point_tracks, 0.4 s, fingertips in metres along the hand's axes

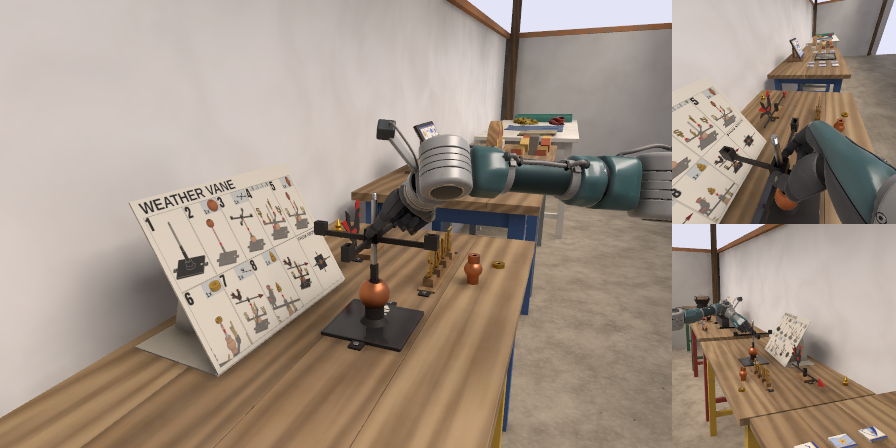R 70 9 828, -58 64 51, 44 -28 85, 9, tips 16 31 124, 15 64 125, 6 45 63, -10 43 56, -22 42 51. Base. Camera 429, -2 -96 -28
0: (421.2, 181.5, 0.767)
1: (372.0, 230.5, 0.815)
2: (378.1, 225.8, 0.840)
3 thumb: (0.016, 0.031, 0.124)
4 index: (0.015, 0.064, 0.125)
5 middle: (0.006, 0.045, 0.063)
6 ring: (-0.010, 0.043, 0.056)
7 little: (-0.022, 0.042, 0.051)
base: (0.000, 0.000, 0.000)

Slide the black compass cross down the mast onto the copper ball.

0: (420.5, 205.7, 0.776)
1: (372.9, 251.8, 0.829)
2: (377.1, 248.1, 0.846)
3 thumb: (0.022, 0.064, 0.108)
4 index: (0.022, 0.030, 0.108)
7 little: (-0.021, 0.042, 0.051)
